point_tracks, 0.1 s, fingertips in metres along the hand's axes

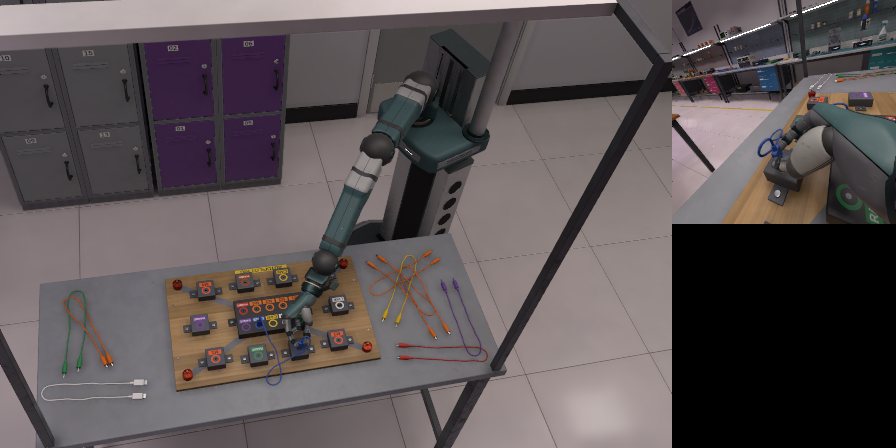R -99 330 2031, 16 99 0, -95 16 -28, 3, tips 11 34 124, 16 60 125, 6 45 63. Base. Camera 1846, 10 -63 -77
0: (292.5, 298.7, 2.031)
1: (303.5, 340.1, 2.034)
2: (295.6, 341.8, 2.028)
3 thumb: (0.011, 0.034, 0.124)
4 index: (0.016, 0.060, 0.125)
5 middle: (0.006, 0.045, 0.063)
base: (0.000, 0.000, 0.000)

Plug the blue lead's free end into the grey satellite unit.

0: (292.2, 297.8, 2.036)
1: (302.5, 339.3, 2.038)
2: (295.7, 340.7, 2.032)
3 thumb: (0.018, 0.058, 0.115)
4 index: (0.020, 0.037, 0.115)
